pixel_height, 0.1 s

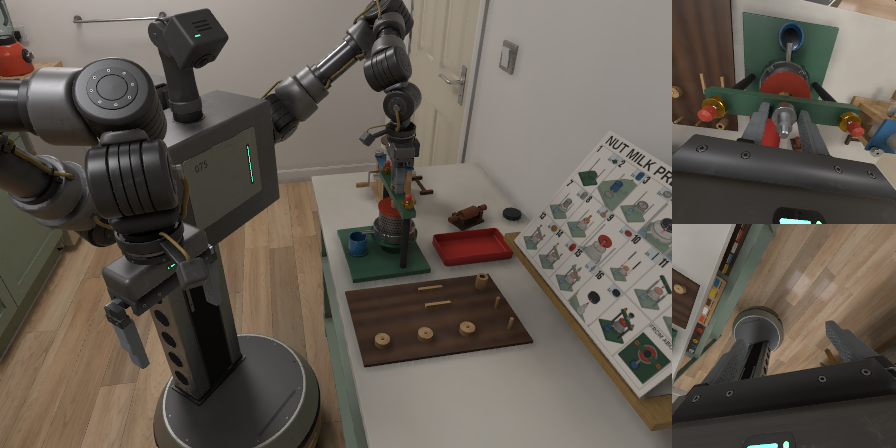R -207 424 402, 0 100 0, -53 0 -85, 110. L 142 555 985, 0 100 0, -8 0 100, 41. Base. Camera 768, -1 56 83, 100 2 0

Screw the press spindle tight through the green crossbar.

R178323344 L396183213500441500500 B500500500
